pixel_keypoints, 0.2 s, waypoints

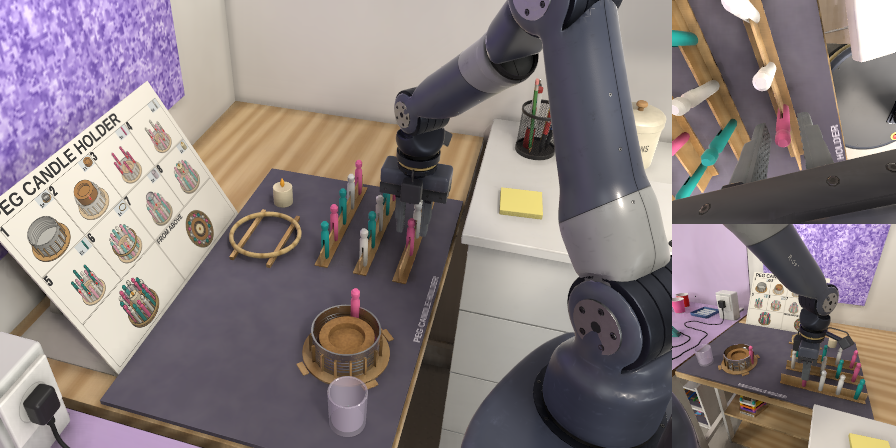R 131 3 1143, 0 80 60, 95 18 -24, 30. Base. Camera 1567, -1 -80 -60

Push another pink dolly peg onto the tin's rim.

R580413500561497500589505500 B500500500
